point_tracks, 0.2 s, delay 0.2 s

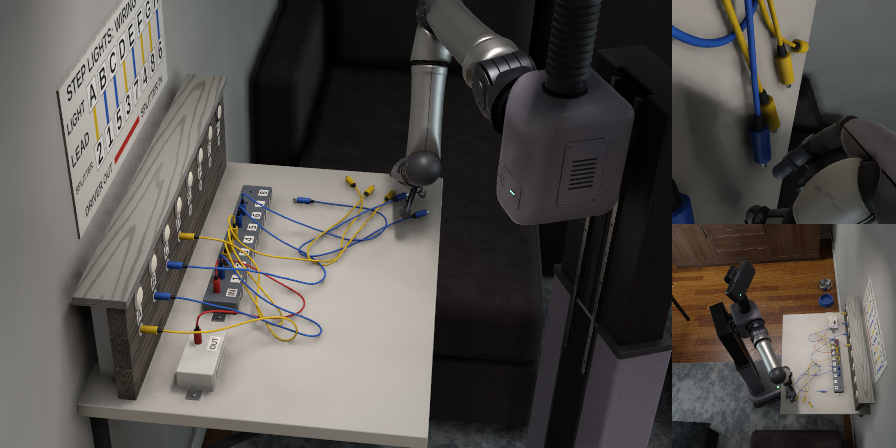R 166 -72 2221, 41 40 82, -67 -48 57, 15, tips 12 19 104, 13 59 105, 6 36 62, -8 34 55. Base. Camera 1213, 2 -82 -57
0: (392.8, 163.1, 2.123)
1: (419.8, 192.6, 2.211)
2: (407.8, 184.9, 2.232)
3: (0.012, 0.019, 0.104)
4: (0.013, 0.059, 0.105)
5: (0.006, 0.036, 0.062)
6: (-0.008, 0.034, 0.055)
base: (0.000, 0.000, 0.000)

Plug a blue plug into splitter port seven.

0: (389.6, 166.7, 2.124)
1: (416.7, 196.1, 2.211)
2: (404.8, 188.4, 2.232)
3: (0.012, 0.020, 0.104)
4: (0.012, 0.058, 0.105)
5: (0.006, 0.036, 0.061)
